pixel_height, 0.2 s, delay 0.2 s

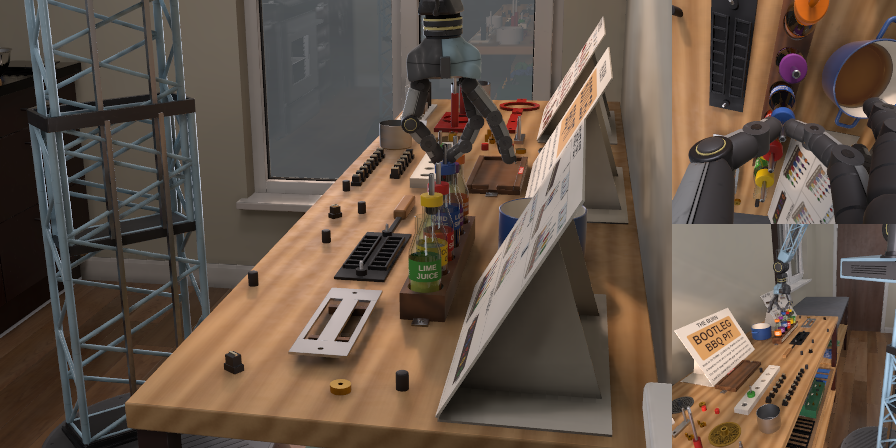R 161 351 1508, 2 100 -1, 100 -2 -6, 0, tips 0 -15 174, 30 95 177, 0 9 176, -30 95 176. Base. Camera 546, -1 30 96, 100 3 0

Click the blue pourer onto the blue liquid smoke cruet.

R445146199500500499499t500528485i500500500m500458472r500500500 B500500500
